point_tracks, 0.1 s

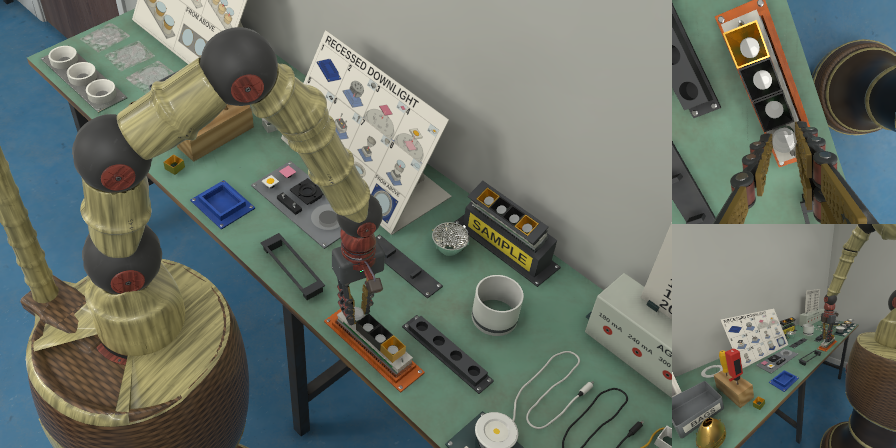R 42 169 1747, 0 67 74, -92 29 -27, 26. Base. Camera 2287, -1 -67 -74
0: (356.9, 269.3, 1.658)
1: (366.2, 303.3, 1.753)
2: (345.5, 310.6, 1.741)
base: (0.000, 0.000, 0.000)

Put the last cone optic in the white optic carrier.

0: (356.4, 271.2, 1.662)
1: (365.0, 305.3, 1.757)
2: (345.6, 312.1, 1.745)
